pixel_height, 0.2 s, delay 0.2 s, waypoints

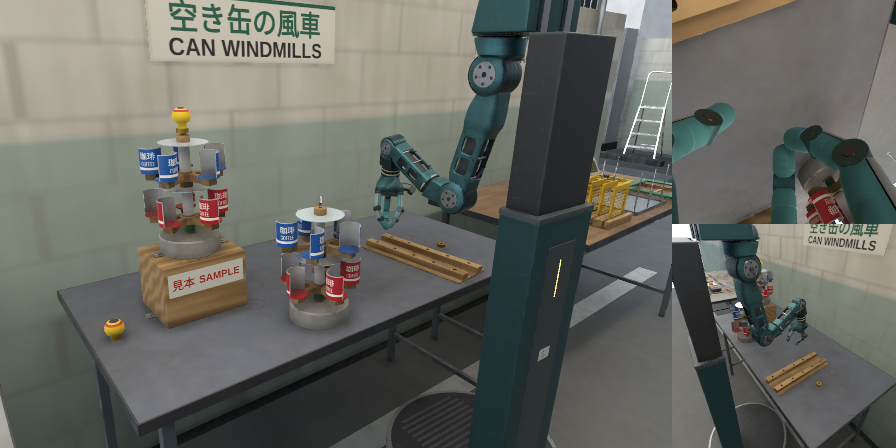R 175 494 1489, -5 89 -45, -2 -45 -89, 30, tips 0 -52 153, 8 4 153, -8 5 153. Base. Camera 643, 1 32 95, 100 -2 0

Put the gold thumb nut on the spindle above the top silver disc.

R402228109516566481499t500500500i499500500m500501500 B500500500
